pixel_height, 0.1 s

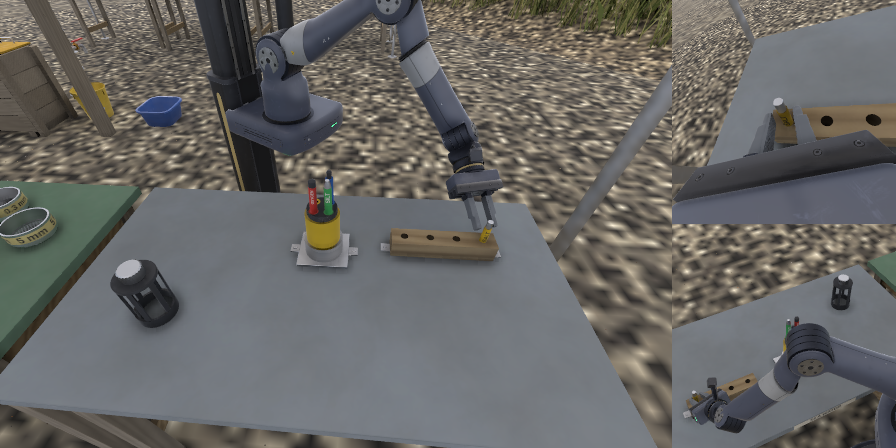R 333 500 525, 15 53 -84, -99 1 -17, 28. Base. Camera 582, -1 69 73, 100 1 0

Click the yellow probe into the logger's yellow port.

R485229075500500500500 B500500500
